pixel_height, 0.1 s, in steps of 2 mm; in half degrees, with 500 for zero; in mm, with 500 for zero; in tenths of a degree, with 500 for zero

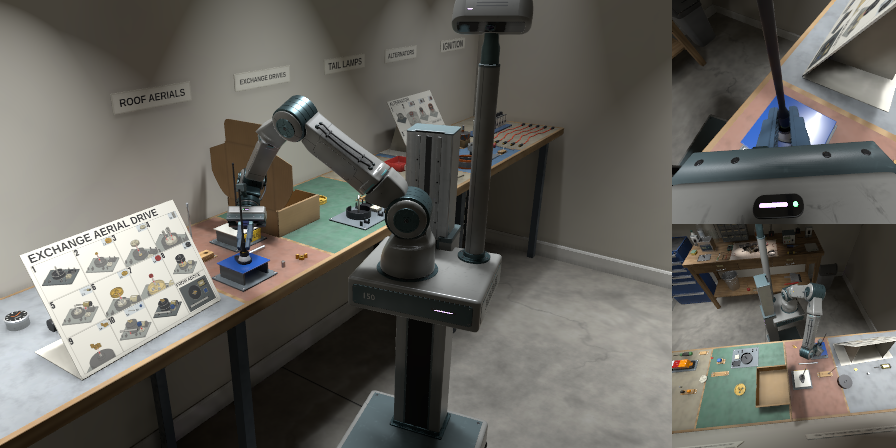R -278 685 1528, -3 62 -79, -100 -1 3, 13. Base. Camera 1637, -1 38 93, 100 2 0

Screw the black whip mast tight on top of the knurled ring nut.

R243244476500519501496 B500500500
